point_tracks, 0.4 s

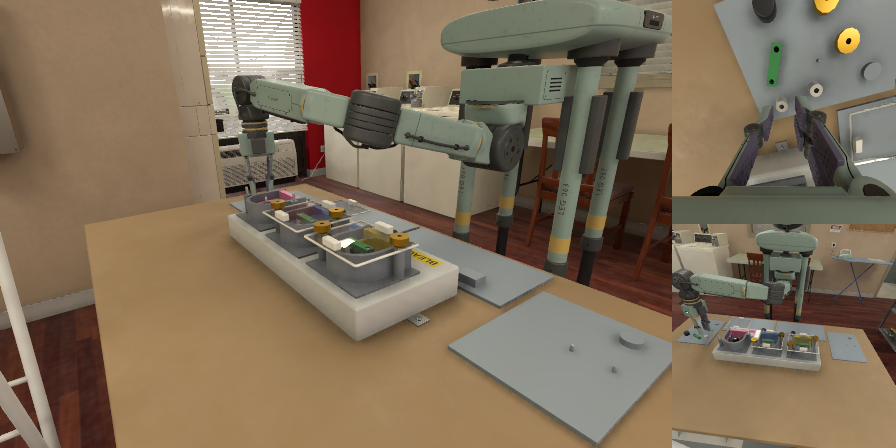R -195 -91 996, 4 94 34, 95 -14 27, 27. Base. Camera 309, -3 -94 -34
0: (255.6, 142.0, 0.955)
1: (251.6, 189.3, 0.989)
2: (269.7, 187.3, 1.002)
base: (0.000, 0.000, 0.000)

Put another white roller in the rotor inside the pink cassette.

0: (255.7, 150.4, 0.959)
1: (251.2, 197.2, 0.993)
2: (269.3, 195.3, 1.006)
